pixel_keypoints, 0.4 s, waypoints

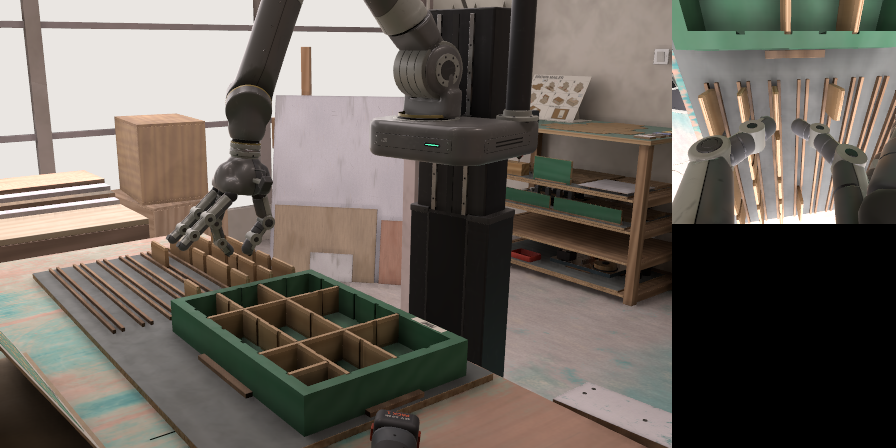R -194 41 1382, -10 98 18, -84 2 -54, 18, tips 0 -22 176, 30 124 157, 0 19 178, -30 123 158. Base. Camera 502, 0 -97 -25

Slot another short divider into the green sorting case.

R403452518406539517393540518t500500500i500500500m500500500r500502498 B500500500
